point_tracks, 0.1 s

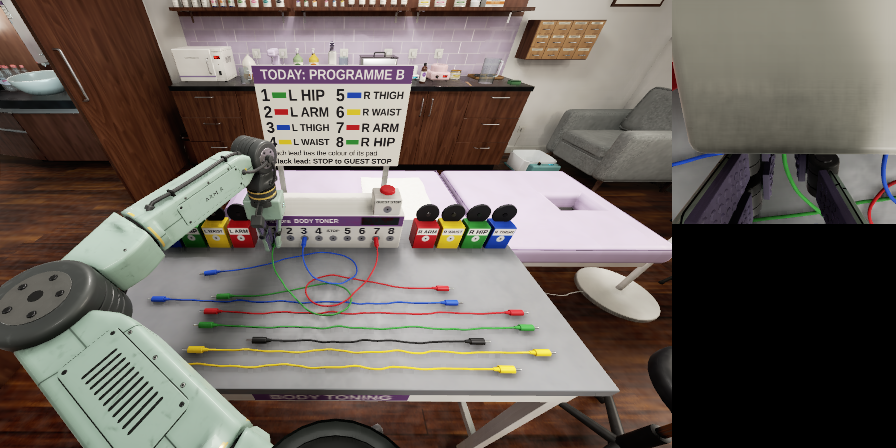R -168 46 671, 0 77 64, 100 0 0, 12. Base. Head 0 39. Camera 513, 0 -78 -63
0: (264.3, 203.8, 0.594)
1: (266.5, 240.2, 0.671)
2: (278.3, 240.3, 0.670)
base: (0.000, 0.000, 0.000)
head: (-0.001, 0.680)

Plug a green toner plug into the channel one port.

0: (265.1, 201.8, 0.601)
1: (269.4, 237.7, 0.679)
2: (276.8, 237.7, 0.679)
